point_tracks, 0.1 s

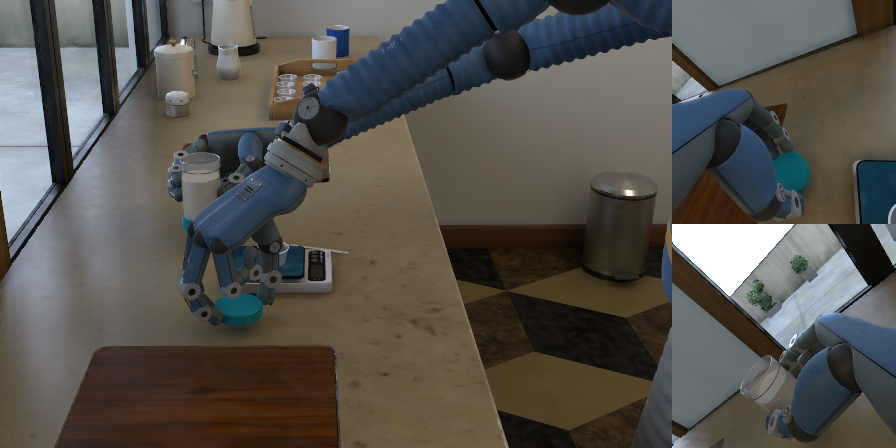R -246 -68 1710, -30 60 -74, -95 -12 29, 63, tips 26 28 198, 42 116 200, 11 117 199, -19 69 90. L -159 117 1435, -1 92 39, 85 -20 49, 68, tips 26 -20 198, 42 -113 200, 11 -114 199, -19 -65 95. Camera 717, 0 -92 -39
0: (226.7, 151.3, 1.799)
1: (222.0, 188.8, 1.698)
2: (181.1, 183.9, 1.722)
3: (0.026, 0.028, 0.198)
4: (0.042, 0.116, 0.200)
5: (0.011, 0.117, 0.199)
6: (-0.019, 0.069, 0.090)
10: (229.5, 227.4, 1.388)
11: (257.4, 291.7, 1.457)
12: (206.3, 305.5, 1.414)
13: (0.026, -0.020, 0.198)
14: (0.042, -0.113, 0.200)
15: (0.011, -0.114, 0.199)
16: (-0.019, -0.065, 0.095)

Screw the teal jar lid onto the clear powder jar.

0: (241.2, 132.3, 1.773)
1: (234.0, 168.9, 1.674)
2: (199.6, 165.1, 1.694)
3: (0.029, 0.062, 0.191)
4: (0.040, 0.099, 0.196)
5: (0.010, 0.101, 0.194)
10: (235.5, 189.2, 1.372)
11: (257.8, 256.3, 1.439)
12: (217.8, 268.8, 1.397)
13: (0.029, -0.057, 0.192)
14: (0.040, -0.095, 0.196)
15: (0.011, -0.097, 0.194)
16: (-0.019, -0.067, 0.091)
